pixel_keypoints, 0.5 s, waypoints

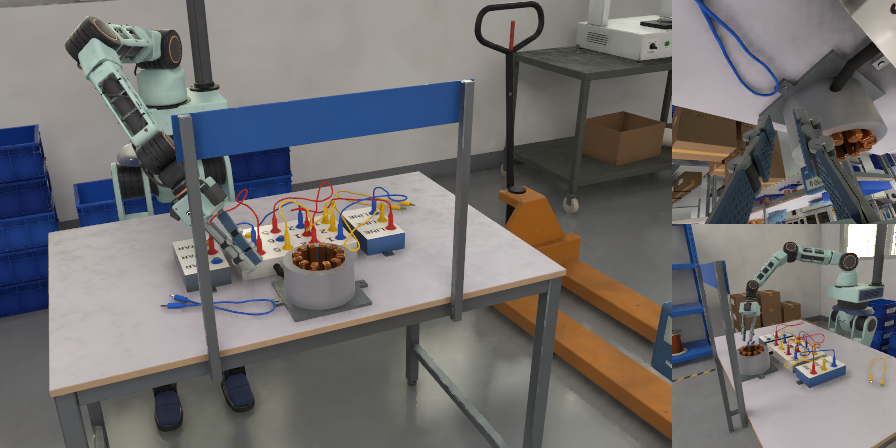R -180 73 1415, 62 77 17, 27 -42 87, 24. Base. Camera 1546, -3 -91 -41

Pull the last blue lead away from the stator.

R377511512410585512419569511 B499500500
